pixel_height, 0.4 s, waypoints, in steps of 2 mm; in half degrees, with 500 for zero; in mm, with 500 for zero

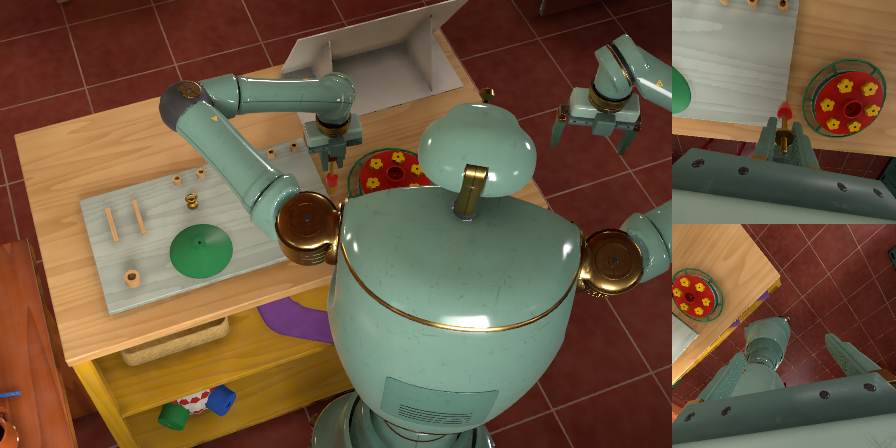R 484 1223 970, 1 100 0, 99 -1 -12, 110. L 23 1441 1083, 0 100 -1, 97 0 25, 21. Camera 2393, 2 84 54, 100 -2 0

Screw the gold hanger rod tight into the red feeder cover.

R588143585500500500500 L374145476501486500479
